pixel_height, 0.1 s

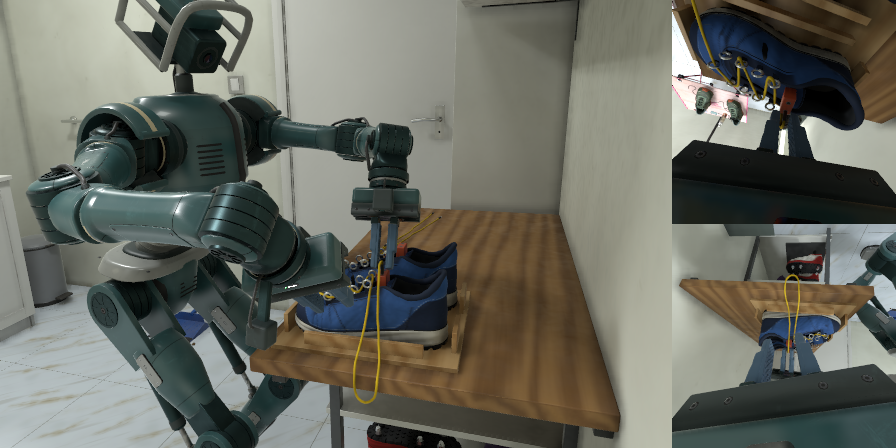R -14 264 598, 39 67 64, -92 30 25, 30. L 68 289 803, -12 88 -45, 97 0 -26, 13. Base. Camera 435, -1 27 96, 100 3 0

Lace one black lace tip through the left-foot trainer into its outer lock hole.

R330299171 L381260147500500500506 B500500500
